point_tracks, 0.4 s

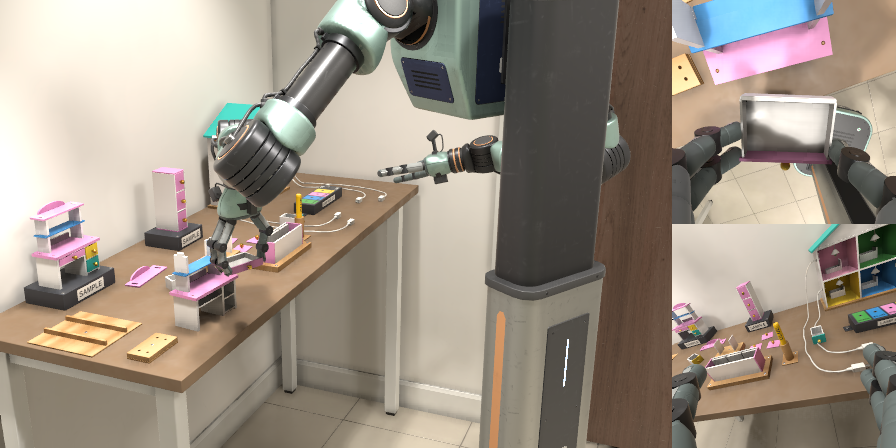R 135 -122 1984, -93 18 31, 31 -2 95, 126, tips 0 -75 146, 12 74 147, -12 74 147. L -177 68 1533, 0 94 33, 72 -23 66, 69, tips 0 45 146, 12 -41 147, -12 -42 146. Base. Camera 682, -1 -95 -31
0: (438.3, 163.0, 1.947)
1: (382.9, 171.8, 1.914)
2: (397.4, 174.1, 2.053)
3: (0.000, -0.075, 0.146)
4: (0.012, 0.074, 0.147)
5: (-0.012, 0.074, 0.147)
10: (239.1, 198.5, 1.494)
11: (259.8, 253.4, 1.562)
12: (222.3, 265.4, 1.504)
13: (0.000, 0.045, 0.146)
14: (0.012, -0.041, 0.147)
15: (-0.012, -0.042, 0.146)
base: (0.000, 0.000, 0.000)

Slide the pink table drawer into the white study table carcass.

0: (438.4, 163.1, 1.947)
1: (382.9, 171.8, 1.914)
2: (397.4, 174.1, 2.053)
10: (230.6, 230.5, 1.502)
11: (245.1, 283.6, 1.571)
12: (220.9, 297.1, 1.511)
13: (0.000, 0.031, 0.144)
14: (0.012, -0.030, 0.146)
15: (-0.012, -0.032, 0.146)
